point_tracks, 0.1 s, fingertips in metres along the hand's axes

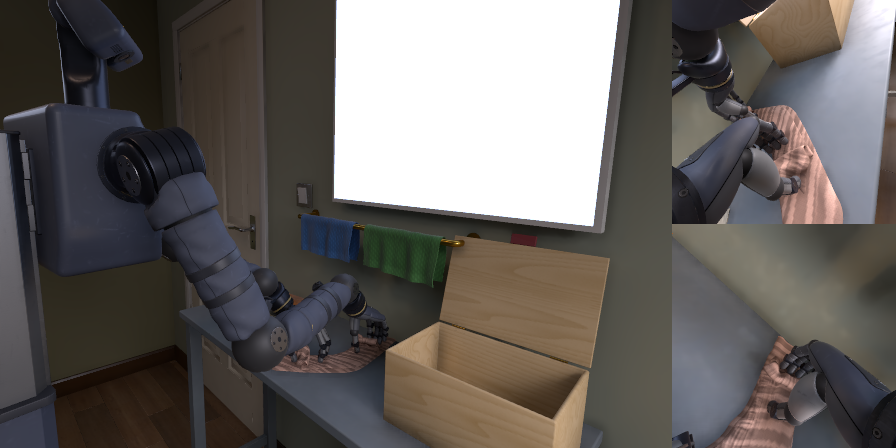R 77 327 1054, 2 98 20, 63 -17 76, 52, tips 15 13 124, 21 80 125, 4 80 126, -13 81 122, -28 83 110. L -74 339 980, 2 99 16, -100 2 -1, 51, tips 15 -14 125, 21 -80 125, 4 -80 126, -13 -81 122, -28 -83 109. Camera 506, 1 -99 -15
0: (362.8, 301.1, 1.029)
1: (355.4, 347.5, 1.027)
2: (370.5, 336.8, 1.081)
3 thumb: (0.015, 0.013, 0.124)
4 index: (0.021, 0.080, 0.125)
5 middle: (0.004, 0.080, 0.126)
6 ring: (-0.013, 0.081, 0.122)
7 little: (-0.028, 0.083, 0.110)
10: (304.6, 311.1, 0.962)
11: (292.3, 356.1, 0.980)
12: (320.1, 355.3, 0.981)
13 thumb: (0.015, -0.014, 0.125)
14 index: (0.021, -0.080, 0.125)
15 middle: (0.004, -0.080, 0.126)
16 ring: (-0.013, -0.081, 0.122)
17 little: (-0.028, -0.083, 0.109)

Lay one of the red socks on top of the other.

0: (363.7, 301.3, 1.031)
1: (355.6, 348.2, 1.026)
2: (372.2, 336.4, 1.086)
3 thumb: (0.015, 0.008, 0.124)
4 index: (0.021, 0.084, 0.125)
5 middle: (0.004, 0.085, 0.126)
6 ring: (-0.013, 0.086, 0.122)
7 little: (-0.028, 0.087, 0.110)
10: (303.5, 311.5, 0.962)
11: (289.3, 356.5, 0.980)
12: (320.8, 355.7, 0.981)
13 thumb: (0.014, -0.007, 0.125)
14 index: (0.021, -0.084, 0.125)
15 middle: (0.004, -0.085, 0.126)
16 ring: (-0.013, -0.085, 0.122)
17 little: (-0.028, -0.085, 0.109)
